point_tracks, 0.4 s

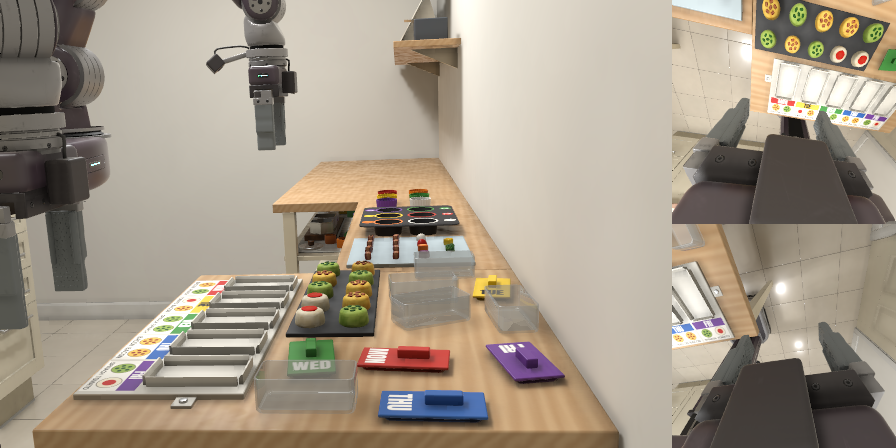R -251 59 578, 4 98 19, -9 19 -98, 94. L -109 -142 1160, 4 98 19, -9 19 -98, 94. Base. Camera 330, -4 -98 -18
0: (22.2, 151.7, 0.556)
1: (71.6, 275.1, 0.634)
2: (2.4, 314.4, 0.523)
10: (267.1, 67.7, 1.137)
11: (265.0, 142.2, 1.104)
12: (277.1, 137.5, 1.216)
base: (0.000, 0.000, 0.000)

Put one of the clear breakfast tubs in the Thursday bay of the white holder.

0: (23.2, 149.8, 0.559)
1: (72.3, 273.4, 0.636)
2: (3.3, 311.4, 0.525)
10: (267.0, 68.0, 1.141)
11: (265.0, 142.1, 1.107)
12: (277.1, 137.7, 1.218)
base: (0.059, -0.004, 0.000)
